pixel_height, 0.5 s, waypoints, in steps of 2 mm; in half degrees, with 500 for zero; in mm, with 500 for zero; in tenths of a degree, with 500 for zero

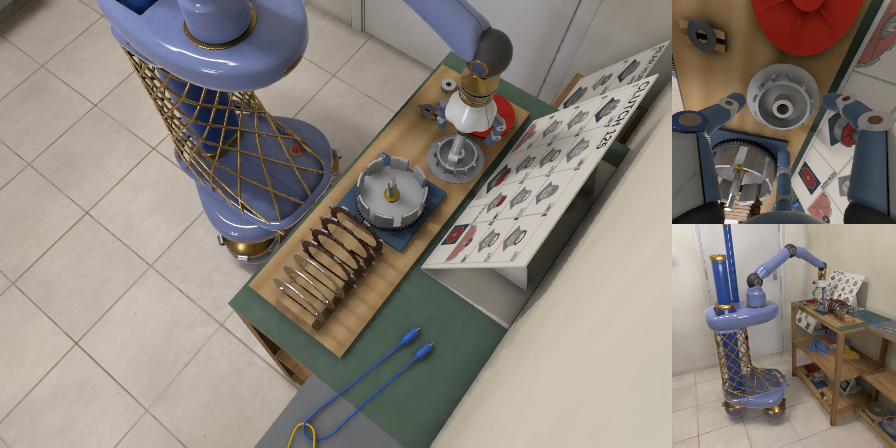R 200 944 601, -1 100 -1, 59 0 -81, 96, tips 0 -56 147, 48 28 146, -48 28 146. Base. Camera 1838, -4 91 41, 100 5 0

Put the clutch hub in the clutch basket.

R456152426500499500500t500500500i500500500m500500500
